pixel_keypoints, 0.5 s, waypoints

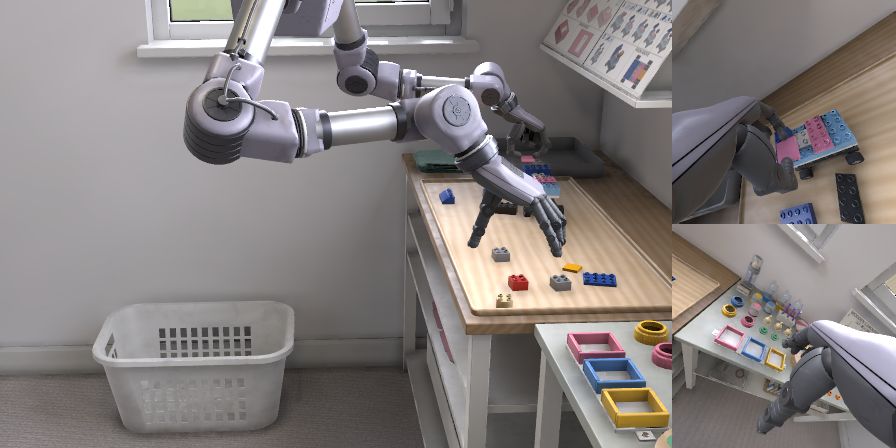R 264 26 1332, 1 94 34, 99 4 -13, 96, tips 15 -12 123, 26 105 124, 5 106 125, -16 106 122, -40 102 103. L 471 -161 2215, 1 94 34, -98 7 -18, 15, tips 15 -25 109, 22 -65 110, 5 -45 63, -12 -43 56, -28 -41 51. Base. Camera 732, -1 -94 -34

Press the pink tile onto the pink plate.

R680409500637523500716527500t500500500 L707350487700422487707422486t502488495i499513494m500500500r500500500l500500500 B500499500
